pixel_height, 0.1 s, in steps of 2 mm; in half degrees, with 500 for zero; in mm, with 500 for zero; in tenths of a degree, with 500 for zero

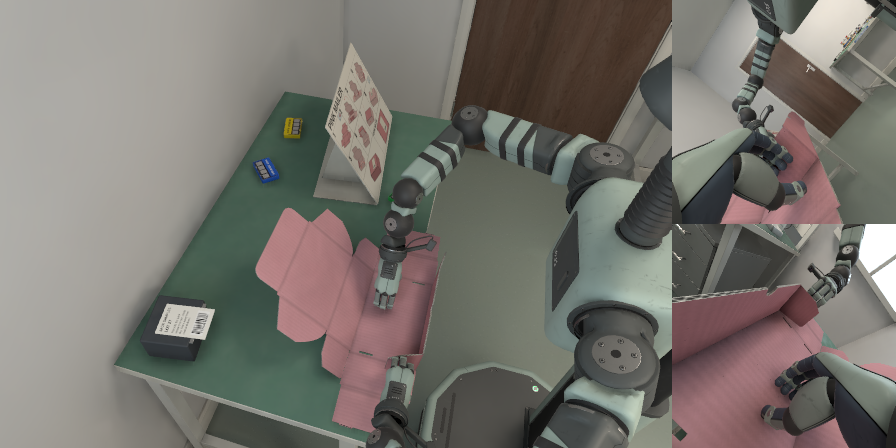R 131 1033 647, 2 100 5, -29 5 -96, 26, tips 13 20 104, 17 59 106, 4 58 106, -10 59 103. L 144 1010 432, 14 84 53, -22 55 -81, 25, tips 13 -20 104, 17 -58 105, 3 -59 105, -11 -59 102. Base. Camera 1830, 0 76 65, 100 0 0

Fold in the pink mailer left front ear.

R389298393503501499503t500500500i501505501m500500500r500500500 L401366409488512503501t500500500m500499500r501499501 B500500500
